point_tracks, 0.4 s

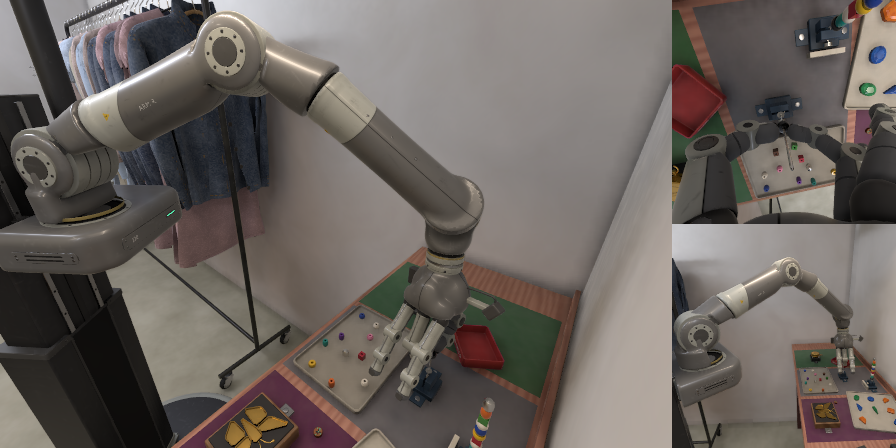R 176 239 571, -2 95 31, -79 17 -58, 9, tips 0 -18 157, 30 113 166, 0 14 160, -30 113 166. Base. Camera 1431, 0 -91 -42
0: (438.3, 295.0, 0.535)
1: (434.9, 348.8, 0.580)
2: (425.3, 355.3, 0.563)
3: (0.000, -0.018, 0.157)
4: (0.030, 0.113, 0.166)
5: (0.000, 0.014, 0.160)
6: (-0.030, 0.113, 0.166)
base: (0.000, 0.000, 0.000)

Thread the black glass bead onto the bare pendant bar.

0: (435.4, 311.5, 0.550)
1: (432.2, 363.0, 0.594)
2: (423.6, 369.1, 0.578)
3: (0.000, -0.017, 0.157)
5: (0.000, 0.013, 0.160)
